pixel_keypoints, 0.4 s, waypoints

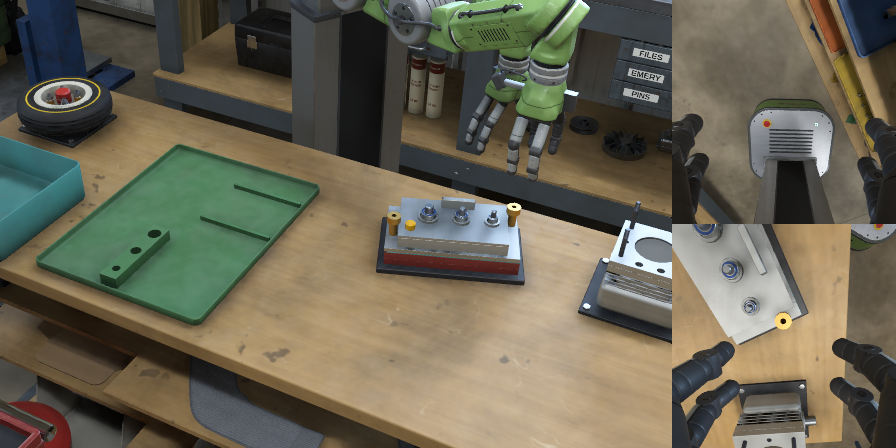R 334 -113 1483, -2 80 60, 51 -51 70, 79, tips 18 -48 147, 18 47 147, -18 48 147, -18 -48 147. L 348 -189 1826, -2 80 60, -84 31 -45, 126, tips 18 74 147, 18 -74 147, -18 -74 147, -18 74 147. Base. Camera 984, 2 -80 -60

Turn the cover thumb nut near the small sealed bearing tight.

done
